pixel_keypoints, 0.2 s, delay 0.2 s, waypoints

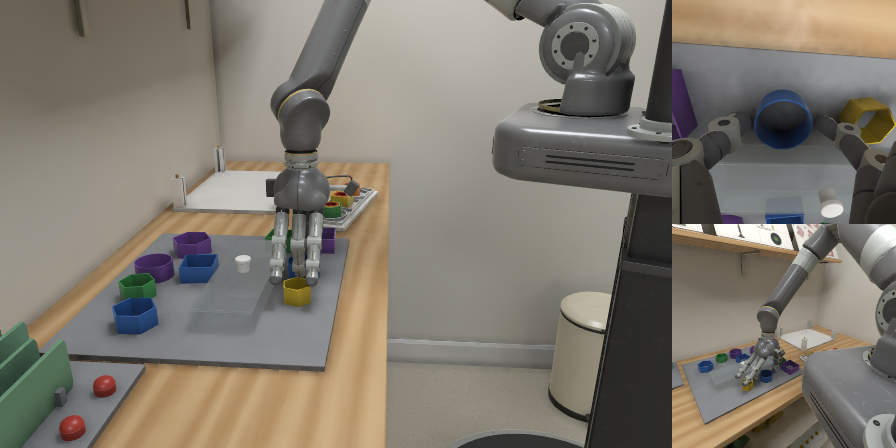R -61 65 1059, 0 95 30, -7 30 -95, 71, tips 0 -48 176, 30 125 157, 0 46 178, -30 125 157. Camera 472, -1 -94 -35

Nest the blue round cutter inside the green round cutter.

R465459501470540498465563503t500504500i500499501m500496500r500500500
